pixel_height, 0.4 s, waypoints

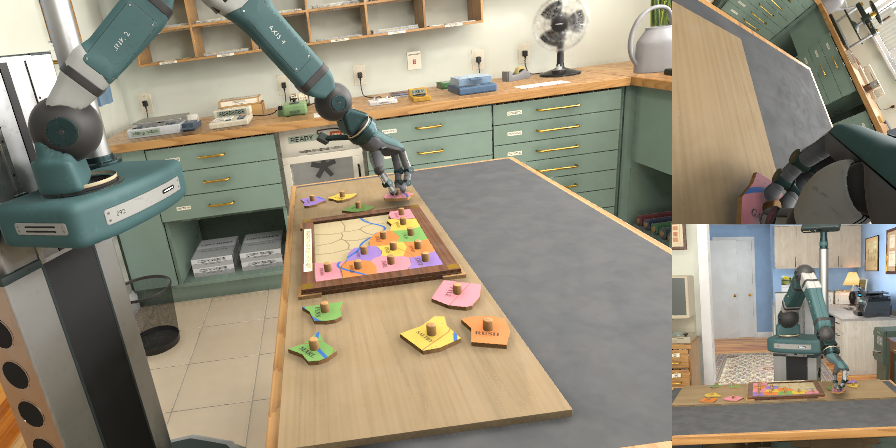R 91 329 1103, 14 97 -19, 81 0 59, 5, tips 16 38 124, 24 58 125, 6 58 125. Camera 377, -4 34 94, 99 12 0

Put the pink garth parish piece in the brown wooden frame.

R387177085509522505495t499504499i500498500m500498500
